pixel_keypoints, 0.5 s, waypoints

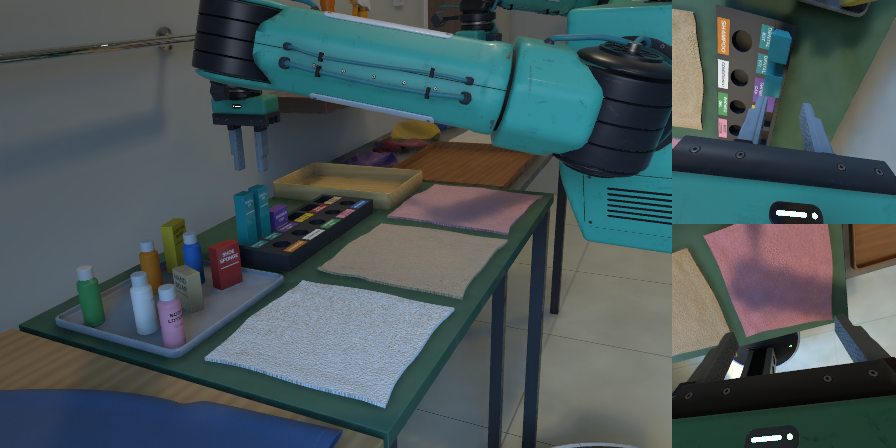R 280 -262 1254, 6 94 33, 57 -30 77, 110. L -152 -107 1121, 5 94 34, -90 -10 43, 37. Base. Camera 1173, -6 -94 -33

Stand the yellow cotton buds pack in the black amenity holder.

R639210500625310500650297500 L329335429324442427354443434 B500500500
